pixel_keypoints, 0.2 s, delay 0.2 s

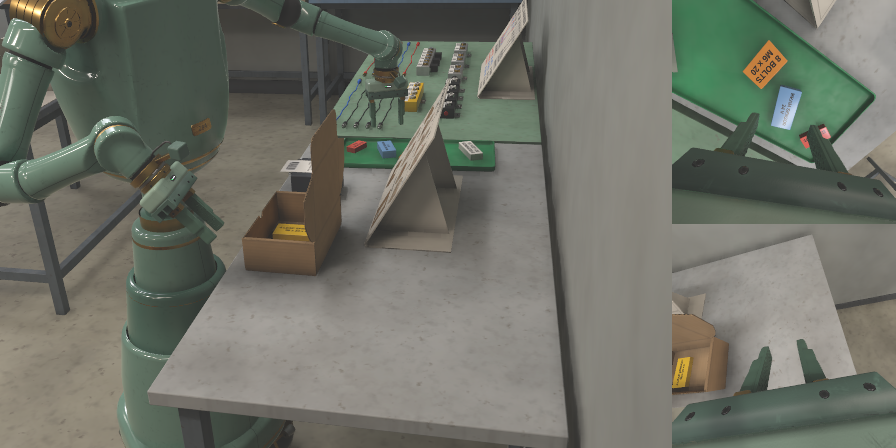R -212 9 1285, 70 67 25, -15 47 -87, 36. L 144 -290 2123, 5 90 44, -99 12 -12, 67. Base. Camera 805, -4 -89 -45

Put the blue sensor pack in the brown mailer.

R323435500 L549287501535352501565347501 B500500500
